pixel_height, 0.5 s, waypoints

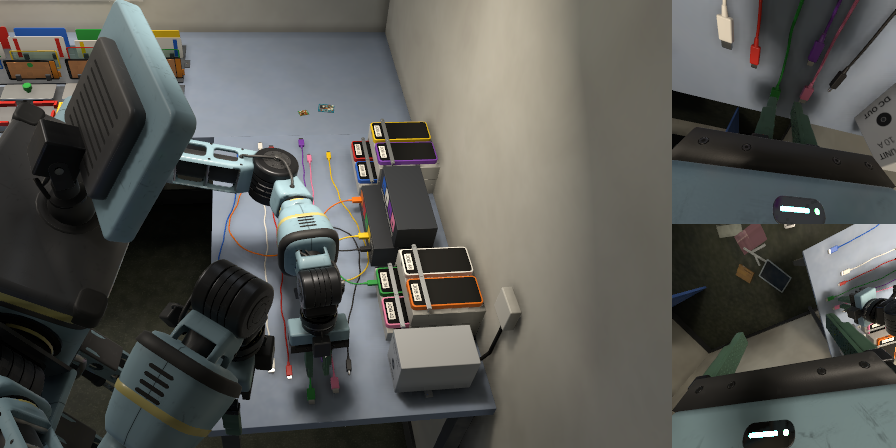R -75 803 413, 0 100 0, 7 0 100, 110. L 41 1122 620, 4 97 -24, 98 1 18, 21. Base. Camera 1184, 5 74 67, 100 -7 0

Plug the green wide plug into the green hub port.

R240385382 L312379055499507500500 B500500500
